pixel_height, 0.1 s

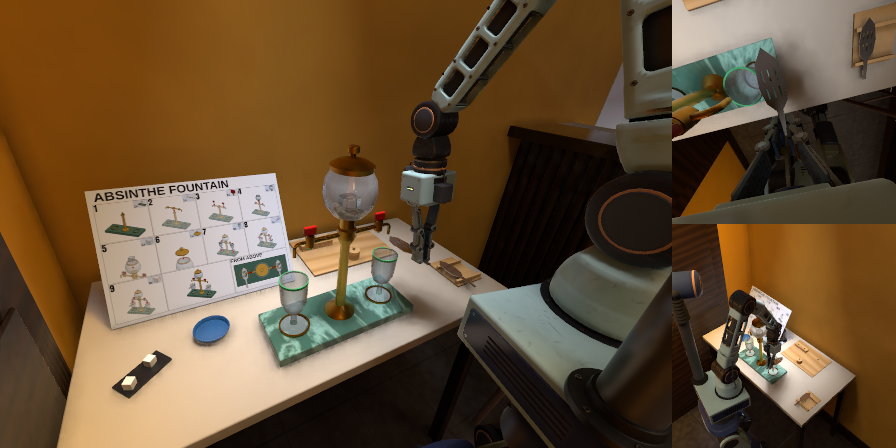R 213 354 571, 7 99 -12, 87 -1 50, 9. Base. Camera 535, 3 46 89, 100 -6 0

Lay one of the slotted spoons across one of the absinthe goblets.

R419252180500500500492
